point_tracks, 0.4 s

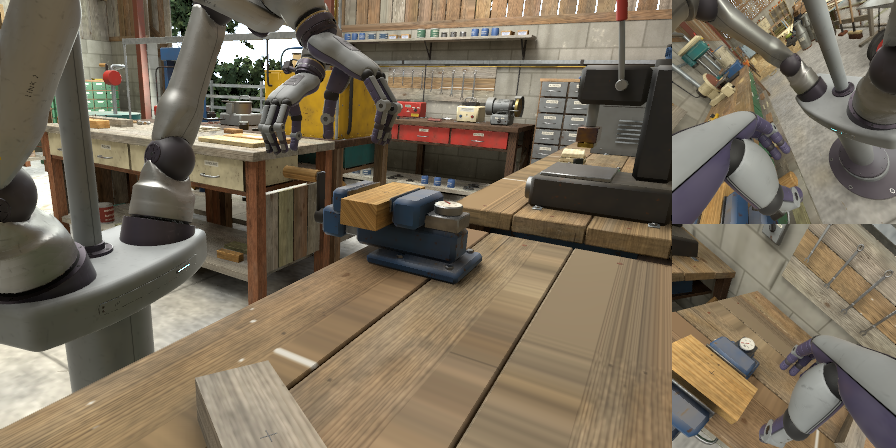R 31 -146 761, -4 96 28, 88 16 -44, 81, tips 17 4 138, 27 101 138, 5 102 138, -16 103 134. L -110 -166 1005, -3 96 27, 55 -21 81, 50, tips 16 -18 137, 26 -84 138, 6 -85 138, -15 -85 133. Camera 1154, 3 -96 -27
0: (358.1, 51.1, 0.728)
1: (326.4, 128.7, 0.784)
2: (383.8, 133.7, 0.739)
3: (0.017, 0.004, 0.138)
4: (0.027, 0.101, 0.138)
5: (0.005, 0.102, 0.138)
6: (-0.016, 0.103, 0.134)
10: (282.7, 84.4, 0.972)
11: (292.9, 142.7, 1.033)
12: (271.5, 145.2, 0.976)
13: (0.016, -0.018, 0.137)
14: (0.026, -0.084, 0.138)
15: (0.006, -0.085, 0.138)
16: (-0.015, -0.085, 0.133)

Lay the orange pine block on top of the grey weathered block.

0: (371.2, 93.8, 0.770)
1: (341.1, 164.2, 0.831)
2: (395.7, 171.6, 0.777)
3: (0.017, 0.001, 0.137)
5: (0.005, 0.103, 0.138)
6: (-0.017, 0.103, 0.134)
10: (276.6, 73.6, 0.975)
11: (287.0, 132.4, 1.037)
12: (265.2, 134.3, 0.980)
15: (0.005, -0.085, 0.138)
16: (-0.015, -0.086, 0.133)
